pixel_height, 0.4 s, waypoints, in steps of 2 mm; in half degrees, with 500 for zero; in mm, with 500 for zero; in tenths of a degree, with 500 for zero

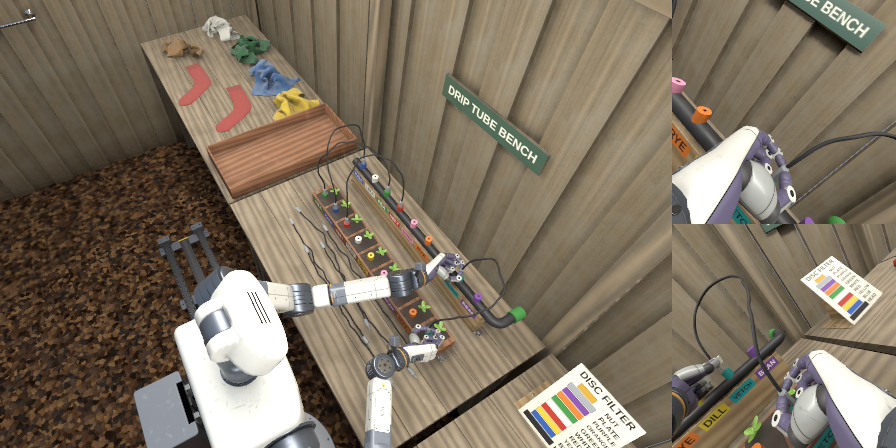R 282 1271 555, 35 30 89, 93 -2 -36, 1, tips 18 34 106, 19 56 108, 7 45 62, -10 43 56, -22 41 51. L 400 1190 708, 95 22 -23, -24 4 -97, 1, tips 18 -35 105, 19 -57 107, 7 -45 62, -10 -44 55, -22 -42 50. Base. Camera 2204, -1 80 60, 100 1 0

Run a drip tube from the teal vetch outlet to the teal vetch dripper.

R431326463500501499499t501512495i502486490m500500500r500500500l501499500 L465271503500500499499t501490495i503511492m500500501r500500499l500500500
